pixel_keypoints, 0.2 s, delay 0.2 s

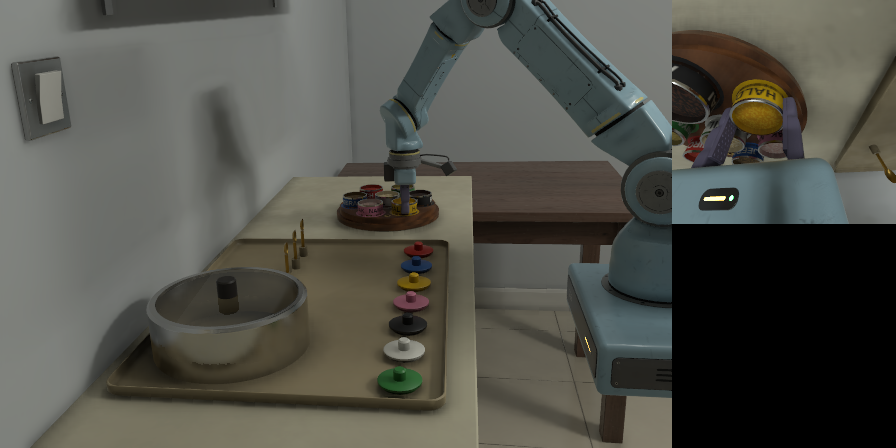R 145 -36 1445, 4 95 30, -6 30 -95, 53. Base. Camera 457, -5 -95 -30

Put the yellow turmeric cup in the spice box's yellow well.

R567390500567466505568483495 B500500500
